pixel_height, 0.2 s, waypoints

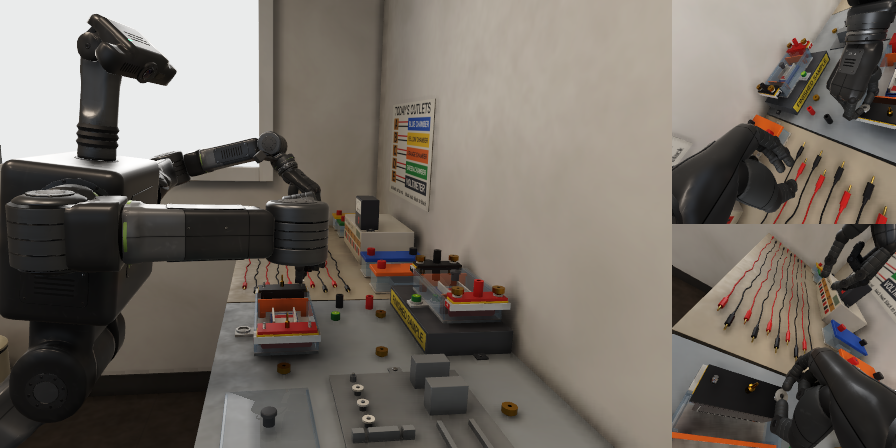R -72 369 1142, 0 100 0, 12 0 99, 5, tips 18 32 107, 18 60 109, 6 45 64, -10 42 58, -22 41 52. L -82 250 1335, 0 100 0, -92 0 39, 15, tips 15 -32 124, 24 -62 126, 6 -62 125, -10 -40 66, -22 -39 60. Base. Camera 442, 0 19 98, 100 -3 0

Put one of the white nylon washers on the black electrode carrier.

R301285064499500500495t500503498i501495498m500500500r501499501l500500500 L302218192500501500501t500500500i500500500m500500500r500500500l501501499 B501500500
